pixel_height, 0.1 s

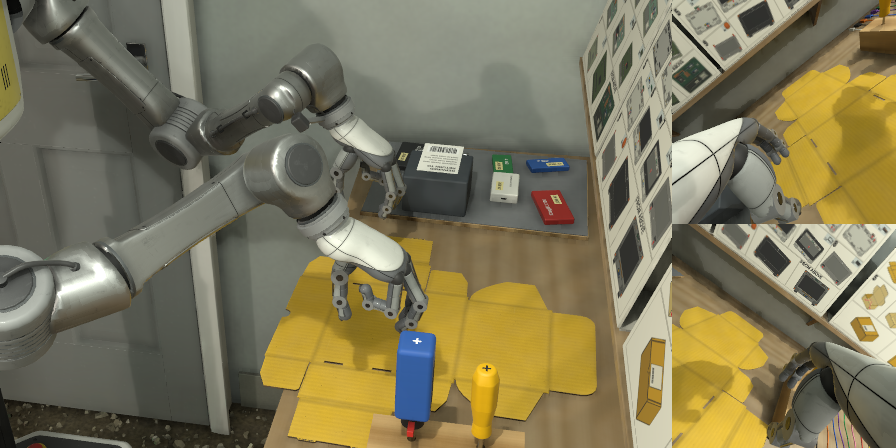R 43 699 905, -3 100 1, 97 3 -22, 57, tips 13 14 134, 26 88 135, 6 87 135, -11 43 72. L 36 753 1270, -12 99 3, -97 -12 21, 57, tips 13 -14 134, 25 -89 135, 6 -86 135, -11 -43 71. Base. Camera 880, 0 53 85, 100 1 0

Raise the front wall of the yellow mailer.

R379336143501500508493t500508499i500496500m500496499r500500498 L391205117501500502492t500496499i500503500m500502499r500500500 B499501498
